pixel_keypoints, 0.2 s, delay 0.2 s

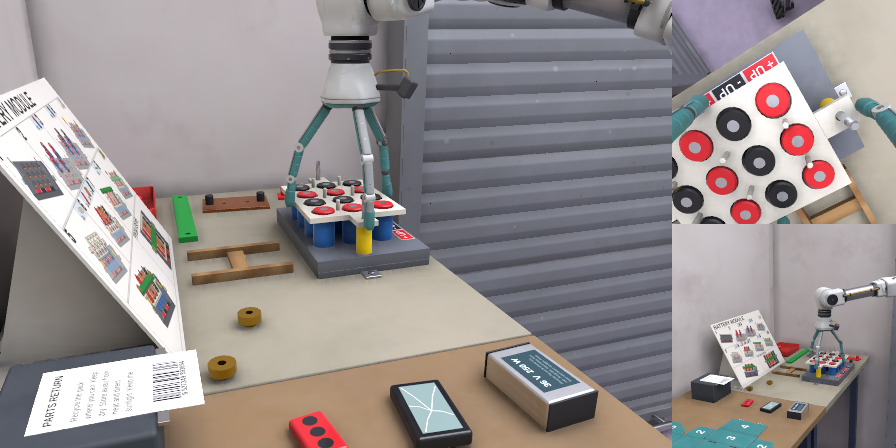R 20 -32 855, 0 95 32, -68 23 -69, 168, tips 0 -92 201, 75 45 202, -80 46 201. Base. Camera 320, -1 -95 -31

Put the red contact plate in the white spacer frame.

R512286494547396495471426494t500507499i498497497m507497499 B500500500
